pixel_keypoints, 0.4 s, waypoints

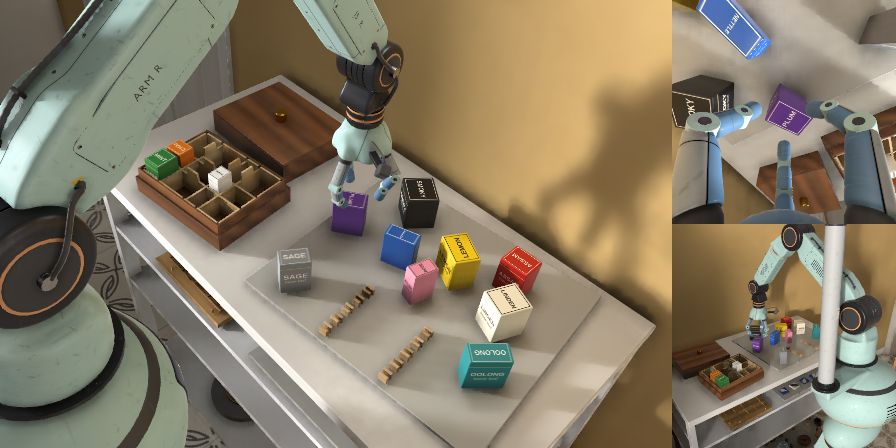R 37 -59 1078, -5 70 71, -98 -18 11, 58, tips 0 -37 146, 32 18 146, -32 19 146. Base. Camera 824, 5 -71 -71

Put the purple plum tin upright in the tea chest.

R527364499544453499497442499t500500500i500500500m500500500 B500508500
